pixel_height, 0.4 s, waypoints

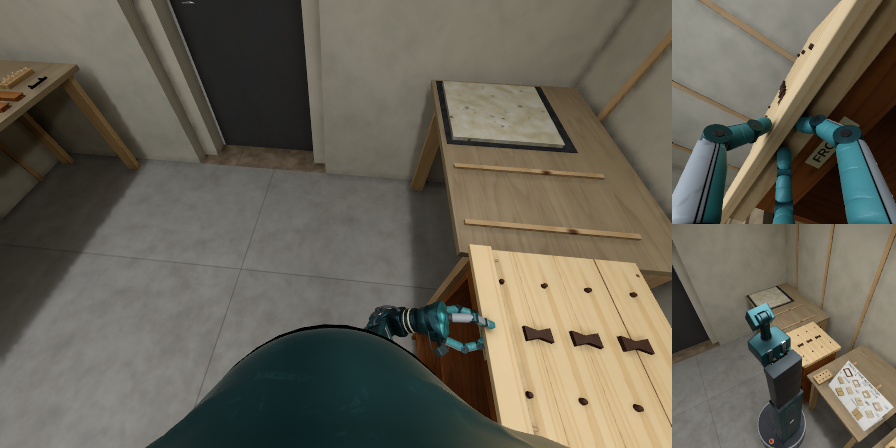R 358 704 190, 99 0 -13, 0 100 -1, 37, tips 0 -26 153, 22 13 153, -26 15 152. Base. Camera 798, 0 82 58, 100 0 0

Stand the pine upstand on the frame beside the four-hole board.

R484328096500501500489t500502500i492495500m505496500 B500500500
